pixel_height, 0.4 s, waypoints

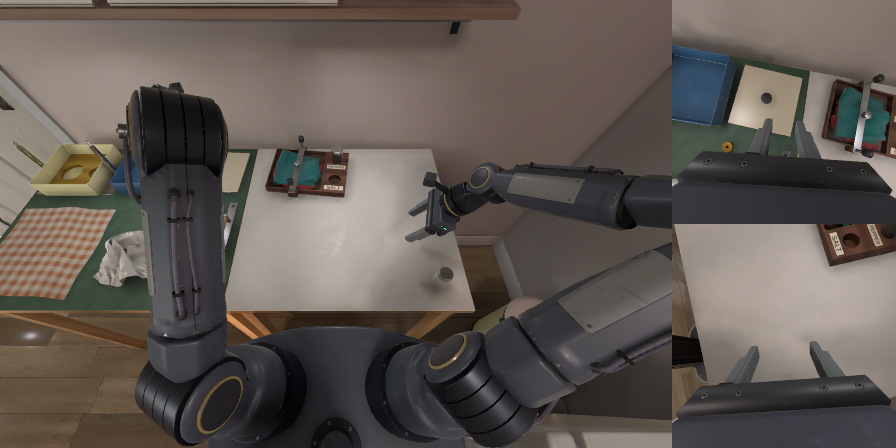R 201 603 388, -48 87 12, 25 0 97, 72. L -360 526 600, -4 87 49, 100 -1 9, 32. Base. Head 0 57. Camera 716, 0 84 54, 100 0 0

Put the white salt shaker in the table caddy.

R438254111499470501500 L207146190500500500500 B500500500 E501500
